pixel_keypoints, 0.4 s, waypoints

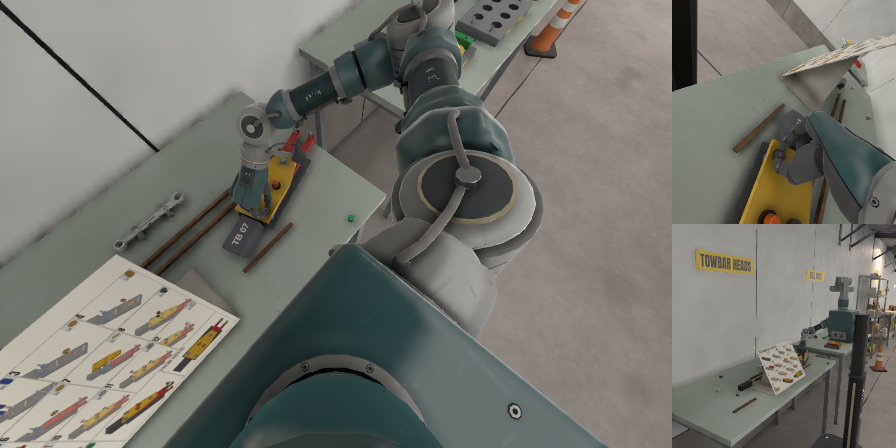R -185 -38 630, 2 36 93, -44 84 -32, 5, tips 15 33 124, 16 61 125, 6 45 63, -10 43 57, -22 42 52. Base. Head -49 69. Camera 638, 0 -36 -93

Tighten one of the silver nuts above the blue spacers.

R412442500431474497426481502t503514496i502486496m500500499r500501499l500500499 B500500500 E500500
